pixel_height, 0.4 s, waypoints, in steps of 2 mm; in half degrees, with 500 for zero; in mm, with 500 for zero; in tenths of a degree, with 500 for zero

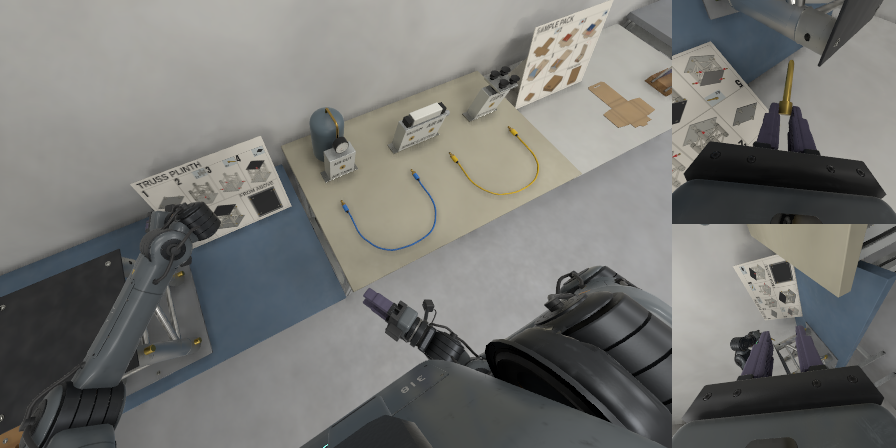R 90 668 45, -77 27 59, 7 94 -34, 34. L -477 586 222, -85 51 14, -53 -82 -20, 17. Base. Camera 1631, 0 93 36, 100 0 0

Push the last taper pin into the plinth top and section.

R368297482 L166237508467533518494 B500500500
